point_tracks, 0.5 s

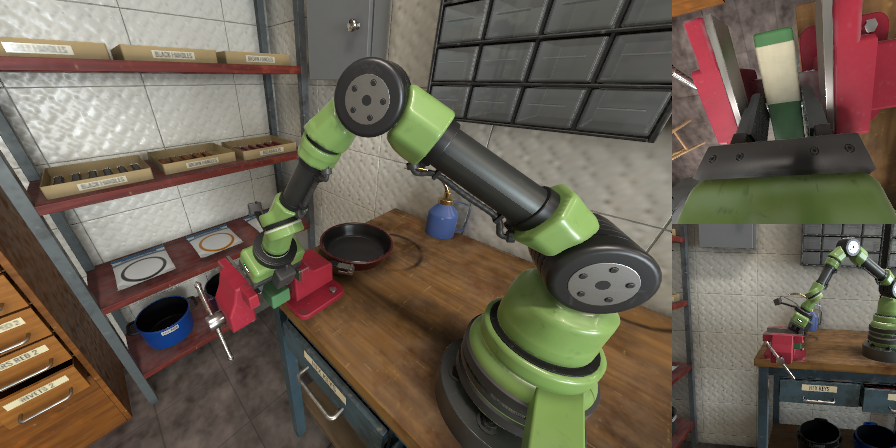R -133 105 498, -31 60 74, 74 -34 59, 42. Camera 432, 0 -87 -49
0: (275.1, 243.8, 0.409)
1: (251.4, 284.7, 0.479)
2: (280.1, 269.9, 0.516)

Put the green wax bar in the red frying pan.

0: (270.7, 242.6, 0.423)
1: (250.2, 282.1, 0.495)
2: (274.9, 269.7, 0.527)
